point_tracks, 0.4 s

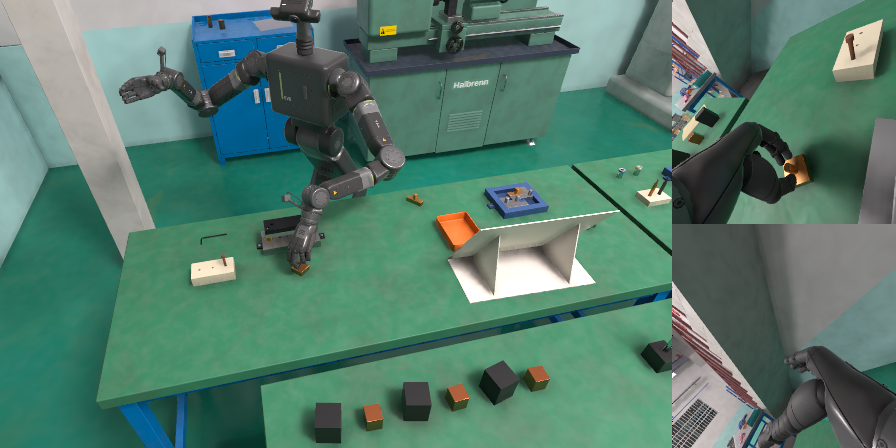R -640 -446 1470, 38 49 -79, -92 18 -34, 96, tips 15 -12 123, 21 106 124, 4 106 125, -13 107 122, -28 104 102. L -119 119 1454, 2 75 66, 44 -60 67, 19, tips 15 -29 124, 23 -64 125, 6 -63 125, -10 -40 66, -21 -39 59. Base. Camera 1081, -2 -76 -65
0: (140.2, 79.7, 1.564)
1: (160.0, 86.9, 1.489)
2: (122.3, 89.4, 1.450)
3: (0.015, -0.012, 0.123)
4: (0.021, 0.106, 0.124)
5: (0.004, 0.106, 0.125)
6: (-0.013, 0.107, 0.122)
7: (-0.028, 0.104, 0.102)
10: (295.6, 232.3, 1.376)
11: (301.5, 255.7, 1.468)
12: (295.5, 263.5, 1.441)
13: (0.015, -0.029, 0.124)
14: (0.023, -0.064, 0.125)
15: (0.006, -0.063, 0.125)
16: (-0.010, -0.040, 0.066)
17: (-0.021, -0.039, 0.059)
base: (0.000, 0.000, 0.000)

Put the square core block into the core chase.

0: (140.2, 79.7, 1.564)
1: (160.0, 86.9, 1.489)
2: (122.4, 89.4, 1.450)
10: (295.7, 234.2, 1.382)
11: (300.8, 258.4, 1.470)
12: (296.5, 264.0, 1.451)
13: (0.015, -0.034, 0.124)
14: (0.023, -0.058, 0.125)
15: (0.006, -0.055, 0.125)
